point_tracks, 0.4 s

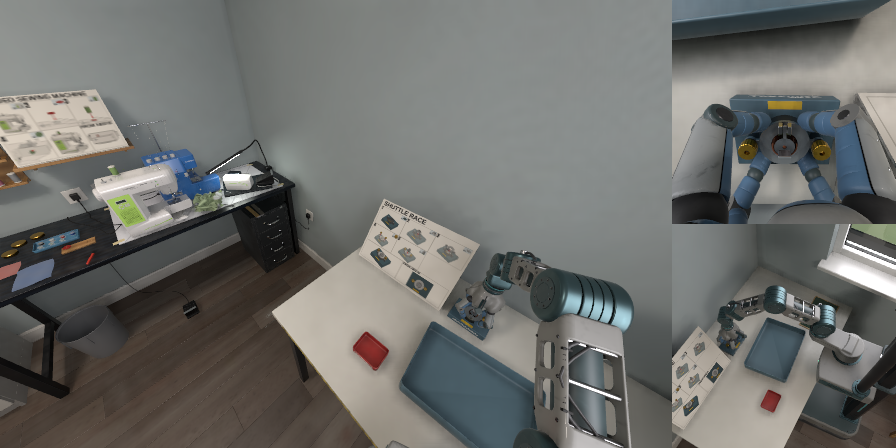R 505 330 824, 0 78 63, 1 -63 78, 50, tips 0 -34 156, 35 0 157, 0 35 157, -34 0 157. Base. Camera 1565, 0 -78 -62
0: (486.1, 293.9, 0.749)
1: (476.9, 322.1, 0.797)
2: (468.0, 304.2, 0.851)
3: (0.000, -0.034, 0.156)
4: (0.035, 0.000, 0.157)
5: (0.000, 0.035, 0.157)
6: (-0.034, 0.000, 0.157)
base: (0.000, 0.000, 0.000)

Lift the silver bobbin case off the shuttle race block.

0: (491.3, 298.3, 0.734)
1: (481.7, 324.8, 0.787)
2: (472.4, 310.3, 0.830)
3: (0.000, -0.011, 0.147)
4: (0.000, 0.000, 0.138)
5: (0.000, 0.000, 0.139)
6: (0.001, 0.000, 0.138)
base: (0.000, 0.000, 0.001)
